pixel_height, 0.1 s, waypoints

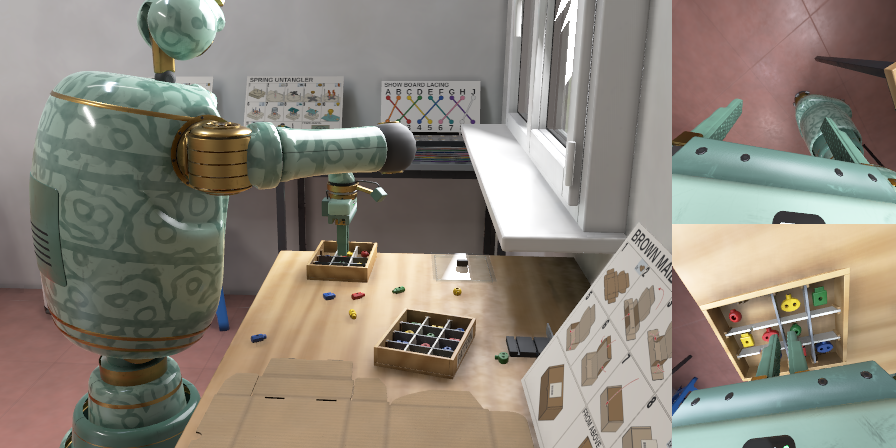R 10 528 1560, 0 100 1, -17 1 -99, 12. L -340 442 1812, 0 100 0, 57 0 -82, 110. Base. Camera 574, 0 29 96, 100 1 0

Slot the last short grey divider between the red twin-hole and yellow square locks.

R347238077499500500500 L202185132 B500500500
